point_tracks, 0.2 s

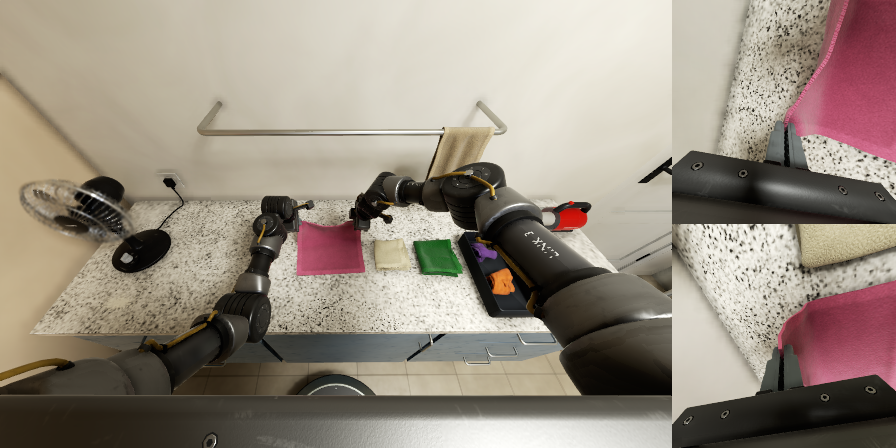R 77 -8 881, -17 27 95, -6 96 -28, 3. L -146 -8 874, 15 20 97, 9 97 -21, 3. Base. Head 0 50. Camera 1040, 0 -64 -77
0: (363.4, 211.4, 0.767)
1: (354.8, 218.2, 0.884)
2: (354.5, 223.8, 0.878)
10: (286.6, 213.6, 0.758)
11: (297.7, 223.7, 0.871)
12: (297.4, 218.1, 0.876)
base: (0.000, 0.000, 0.000)
head: (0.001, 0.873)

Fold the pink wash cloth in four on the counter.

0: (363.9, 212.6, 0.763)
1: (355.1, 219.1, 0.880)
2: (354.9, 224.6, 0.874)
10: (286.3, 214.6, 0.753)
11: (297.6, 224.7, 0.867)
12: (297.2, 219.1, 0.872)
head: (0.003, 0.873)
